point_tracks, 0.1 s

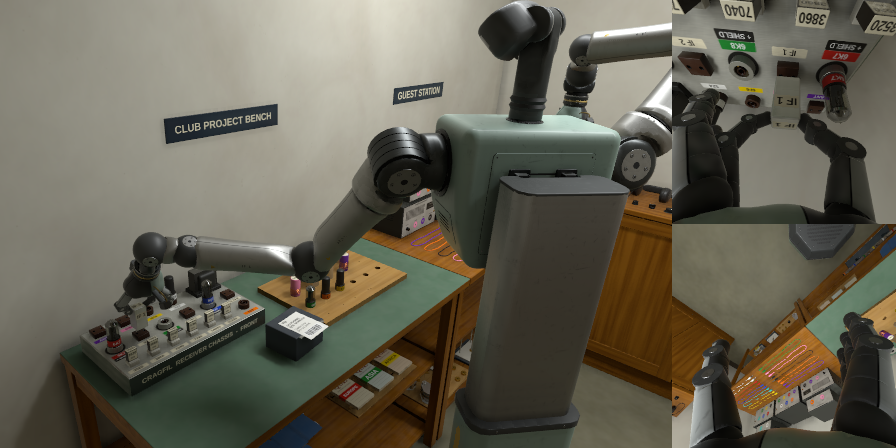R 639 -185 1401, -4 92 38, -99 2 -14, 126, tips 0 -75 145, 23 74 147, 0 74 147, -23 74 147. L -500 208 1256, -39 65 65, -66 30 -69, 24, tips 0 23 143, 23 -78 145, 0 -19 145, -23 -84 143. Base. Camera 845, 4 -92 -38
0: (571.3, 114.3, 1.356)
1: (585.8, 157.2, 1.412)
2: (537.8, 157.2, 1.391)
3: (0.000, -0.075, 0.145)
4: (0.023, 0.074, 0.147)
5: (0.000, 0.074, 0.147)
6: (-0.023, 0.074, 0.147)
10: (143.4, 277.9, 1.178)
11: (128.6, 309.2, 1.240)
12: (145.0, 301.9, 1.271)
13: (0.000, 0.023, 0.143)
14: (0.023, -0.078, 0.145)
15: (0.000, -0.019, 0.145)
16: (-0.023, -0.084, 0.143)
base: (0.000, 0.000, 0.000)

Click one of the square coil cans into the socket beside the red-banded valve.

0: (571.4, 114.3, 1.356)
1: (585.8, 157.2, 1.412)
2: (537.9, 157.2, 1.391)
10: (143.2, 277.4, 1.180)
11: (131.2, 307.4, 1.248)
12: (142.1, 302.5, 1.269)
13: (0.000, -0.013, 0.123)
15: (0.000, 0.030, 0.108)
16: (-0.023, -0.089, 0.140)
